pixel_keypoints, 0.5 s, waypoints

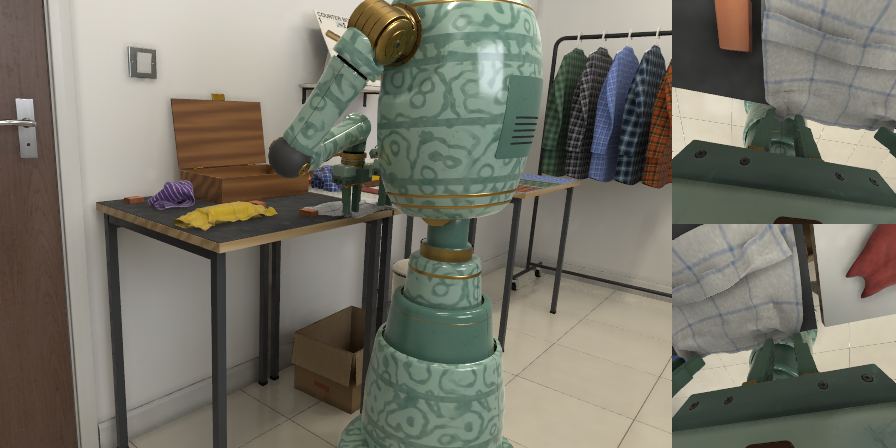R 144 -66 1533, -13 98 17, 67 -3 74, 26. L 40 -42 1410, -4 96 26, 68 -17 72, 26. Base. Camera 1094, 4 -97 -22

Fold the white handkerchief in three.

R554387498543448504555448499 L514392495514457495506460491 B500500500
